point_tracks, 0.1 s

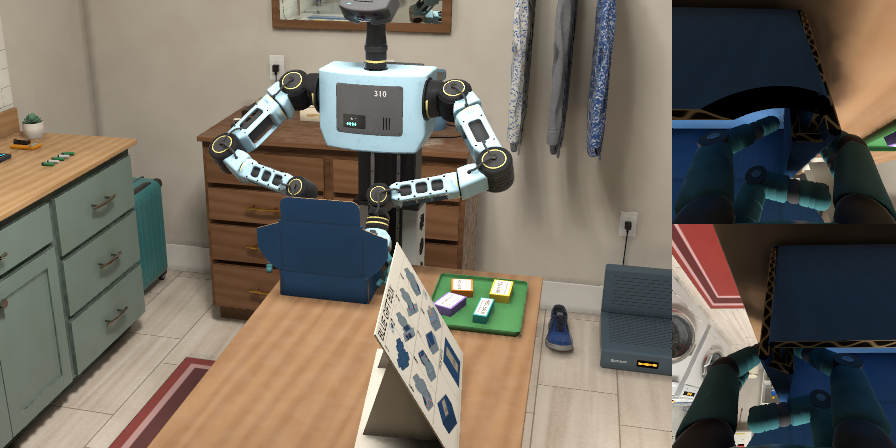R -122 123 2306, -14 96 -22, 97 8 -25, 7, tips 19 -12 130, 19 11 128, -19 -19 81, -19 -49 131. L 88 145 2247, -13 96 -23, 97 7 -24, 15, tips 17 20 130, 19 -12 124, -19 26 81, -19 48 131. Base. Camera 1842, -1 -93 -36
0: (295.3, 225.8, 2.332)
1: (283.6, 269.6, 2.309)
2: (293.3, 270.6, 2.302)
3: (0.019, -0.012, 0.130)
4: (0.019, 0.011, 0.128)
5: (-0.019, -0.019, 0.081)
6: (-0.019, -0.049, 0.131)
10: (374.9, 234.3, 2.275)
11: (376.1, 280.4, 2.243)
12: (362.5, 279.2, 2.252)
13: (0.017, 0.020, 0.130)
14: (0.019, -0.012, 0.124)
15: (-0.019, 0.026, 0.081)
16: (-0.019, 0.048, 0.131)
base: (0.000, 0.000, 0.000)

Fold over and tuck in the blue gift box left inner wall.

0: (295.7, 228.9, 2.334)
1: (285.2, 272.8, 2.310)
2: (292.7, 273.6, 2.305)
3: (0.019, -0.002, 0.126)
4: (0.019, 0.006, 0.125)
5: (-0.019, -0.015, 0.093)
10: (374.8, 236.1, 2.276)
11: (380.3, 282.7, 2.242)
12: (357.8, 280.6, 2.256)
13: (0.017, 0.034, 0.129)
14: (0.019, -0.023, 0.124)
15: (-0.019, 0.020, 0.089)
16: (-0.019, 0.049, 0.131)
